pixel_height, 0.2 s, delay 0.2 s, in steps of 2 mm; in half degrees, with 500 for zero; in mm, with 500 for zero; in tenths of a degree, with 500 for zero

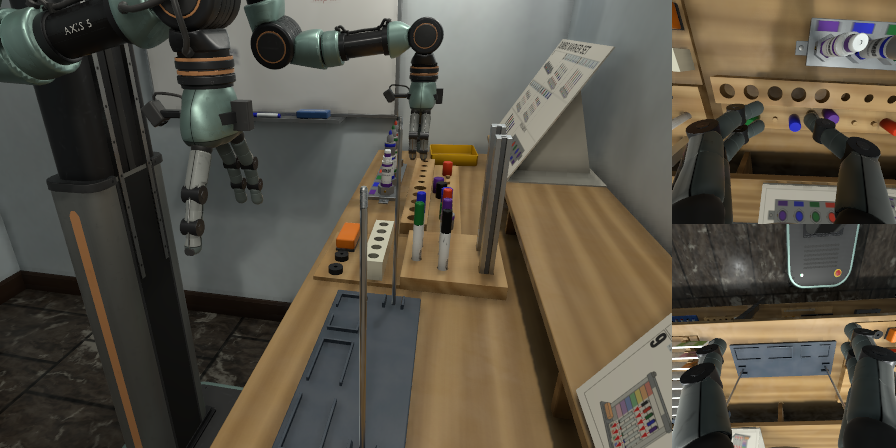R -137 203 491, 0 100 0, 22 0 97, 126, tips 0 -75 146, 12 74 147, -12 74 147. L 181 258 977, -1 100 -1, 23 1 97, 44, tips 0 31 146, 12 -30 146, -12 -30 146. Base. Camera 1201, -1 41 91, 100 2 0

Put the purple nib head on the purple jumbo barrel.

R223213499500500500500 L438169460501408500501t500499500i500500500m500499500 B500500500
